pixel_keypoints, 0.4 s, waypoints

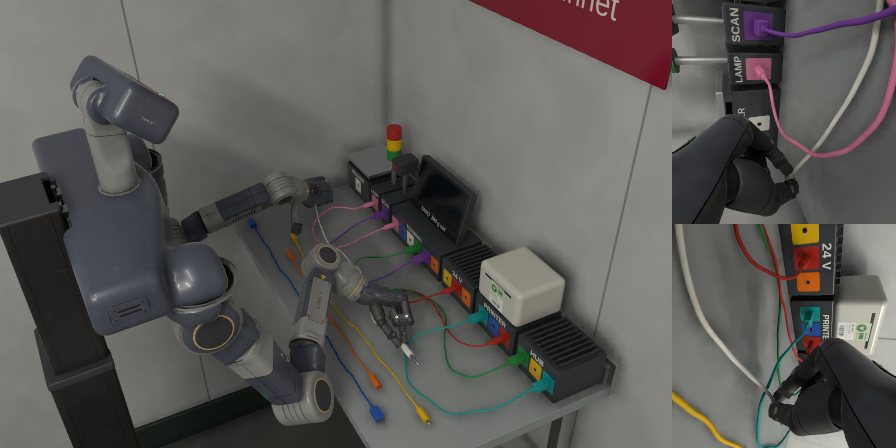R 138 245 1480, 34 93 -13, 91 -29 31, 0, tips 15 38 125, 17 54 126, 7 44 69, -10 41 60, -21 40 55. L -57 -56 1933, -15 17 97, -97 17 -18, 0, tips 15 -38 124, 16 -56 125, 6 -44 69, -10 -41 61, -21 -40 55. Base. Camera 1091, -5 -82 -57

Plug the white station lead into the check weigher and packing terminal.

R525556513551627521558620524t501508498i501492498m500500501r500500500l500500500 L481447487476453490483454489t501496498i501504499m500500500r500501500l500500500 B500500500
